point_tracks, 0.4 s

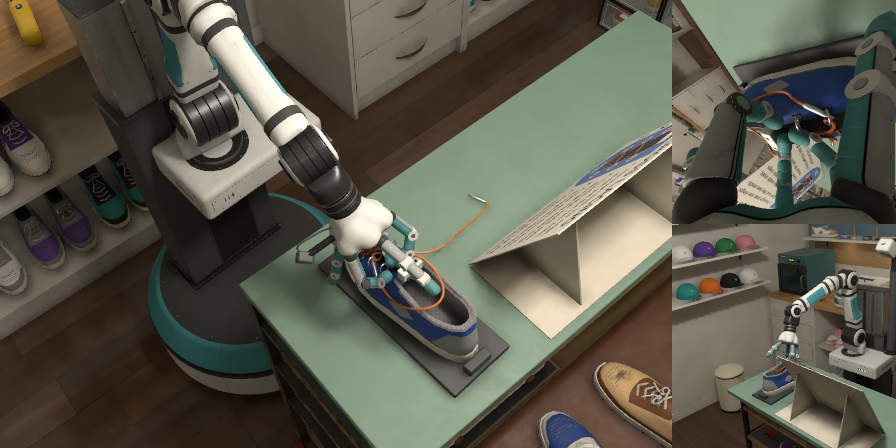R 92 77 1161, 52 69 50, 51 -72 46, 14, tips 0 -15 132, 109 -35 132, 7 12 131, -9 13 132, -112 -36 129. Base. Camera 1114, -8 -58 -81
0: (354.2, 219.0, 1.102)
1: (387.5, 278.9, 1.154)
2: (397.4, 263.2, 1.169)
3: (0.000, -0.015, 0.132)
4: (0.109, -0.035, 0.132)
5: (0.007, 0.012, 0.131)
6: (-0.009, 0.013, 0.132)
7: (-0.112, -0.036, 0.129)
base: (0.000, 0.000, 0.000)

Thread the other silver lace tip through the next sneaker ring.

0: (355.0, 219.3, 1.103)
1: (387.9, 279.7, 1.154)
2: (398.4, 263.0, 1.170)
3: (0.000, -0.014, 0.133)
4: (0.113, -0.037, 0.129)
5: (0.011, 0.012, 0.133)
6: (-0.010, 0.013, 0.133)
